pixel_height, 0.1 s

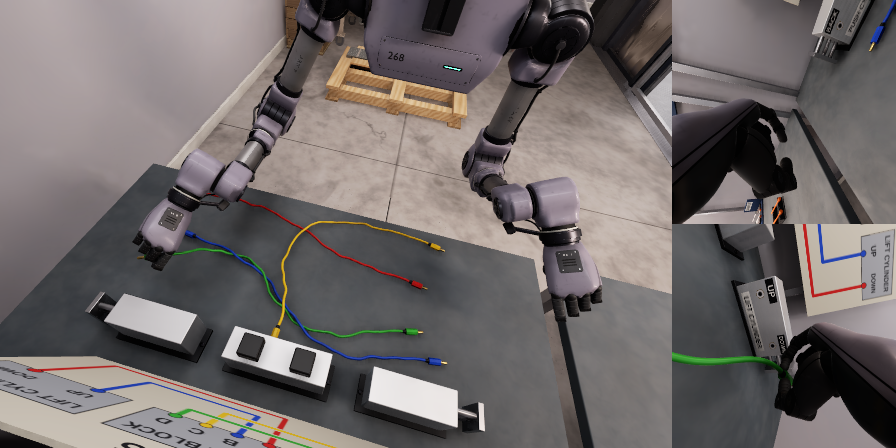R -348 606 341, -63 75 -18, 8 -17 -98, 2, tips 14 34 108, 22 57 109, 5 45 63, -12 43 56, -28 40 51. L 506 537 230, 54 79 -30, 32 14 94, 11, tips 16 -28 109, 23 -65 109, 5 -43 74, -11 -40 66, -27 -38 60. Base. Camera 700, 7 79 60, 100 -9 0

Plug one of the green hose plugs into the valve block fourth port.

R175262100500481498498t504515493i499484490m500500500r500499501l500500500 L563306163i500500500m500500500r500500500l500500500 B500500500
